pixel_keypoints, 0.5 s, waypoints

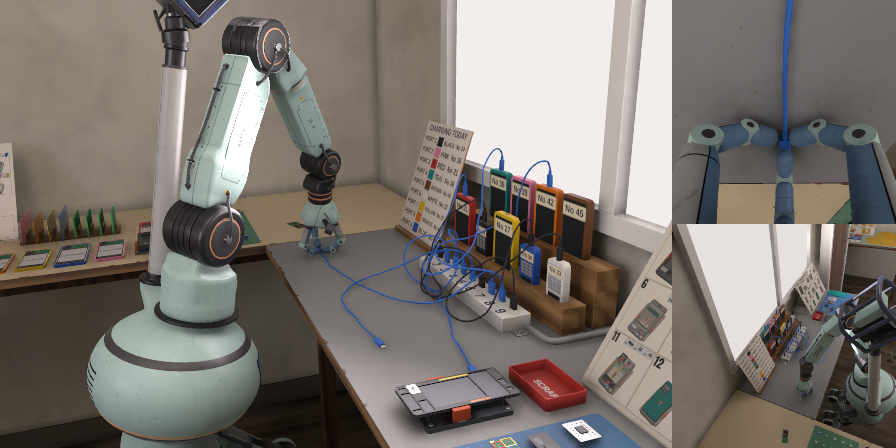R -42 71 1569, -2 87 49, -97 -14 20, 15, tips 0 -16 131, 13 7 131, -14 9 130. Base. Camera 515, -4 -96 -29

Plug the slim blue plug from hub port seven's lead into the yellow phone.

R483481500486543501479541499t500505498i493496497m506496500 B500500500
